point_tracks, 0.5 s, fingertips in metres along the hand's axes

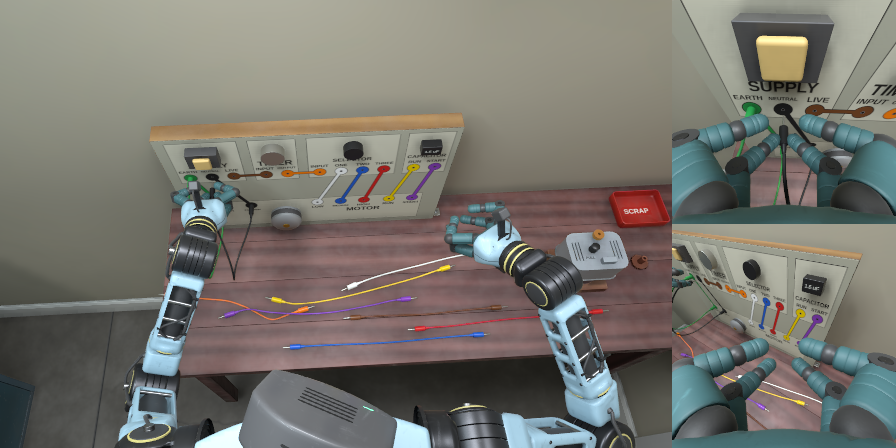R 232 -12 971, -50 -48 72, 84 -49 26, 25, tips 19 -21 109, 19 21 110, -19 16 131, -19 -17 131. L -264 -71 1077, -8 -58 81, 100 -8 4, 25, tips 19 20 109, 19 -21 109, -19 -11 132, -19 11 132. Base. Camera 1996, 0 -46 -89
0: (504.2, 249.5, 0.885)
1: (448.1, 222.6, 0.966)
2: (466.6, 211.1, 0.977)
3 thumb: (0.019, -0.021, 0.109)
4 index: (0.019, 0.021, 0.110)
5 middle: (-0.019, 0.016, 0.131)
6 ring: (-0.019, -0.017, 0.131)
10: (201.6, 222.4, 0.980)
11: (220.0, 188.2, 1.078)
12: (198.3, 189.9, 1.076)
13 thumb: (0.019, 0.020, 0.109)
14 index: (0.019, -0.021, 0.109)
15 middle: (-0.019, -0.011, 0.132)
16 ring: (-0.019, 0.011, 0.132)
base: (0.000, 0.000, 0.000)

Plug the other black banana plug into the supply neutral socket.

0: (504.2, 249.5, 0.884)
1: (448.1, 222.6, 0.965)
2: (466.6, 211.1, 0.977)
4 index: (0.019, 0.020, 0.110)
10: (197.9, 217.3, 0.984)
11: (218.5, 184.5, 1.083)
12: (197.0, 185.4, 1.082)
15 middle: (-0.019, 0.001, 0.127)
16 ring: (-0.019, -0.001, 0.127)
